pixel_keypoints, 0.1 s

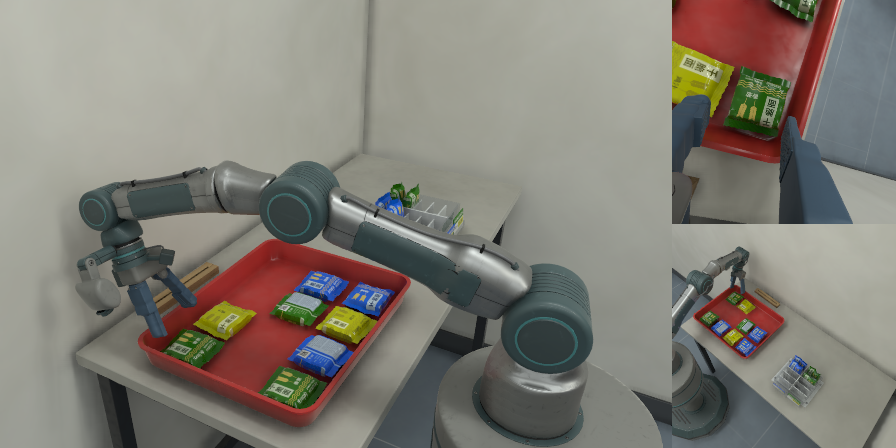R -331 198 1094, 31 93 21, -43 33 -84, 82. Base. Camera 770, 2 -89 -46

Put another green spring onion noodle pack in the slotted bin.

R302573501344638505304681499 B500500500
